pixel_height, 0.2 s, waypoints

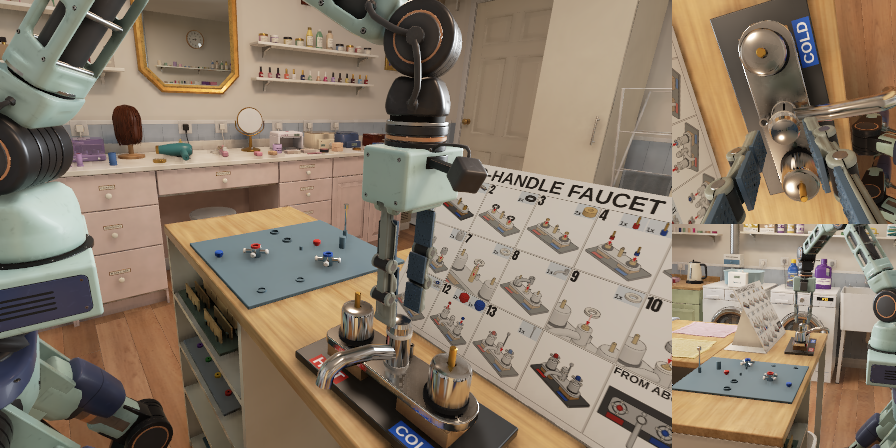R 86 226 407, 1 100 0, -77 1 -64, 39. Base. Camera 362, 1 31 95, 100 -3 0

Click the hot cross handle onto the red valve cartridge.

R387280149499498501496 B500500500
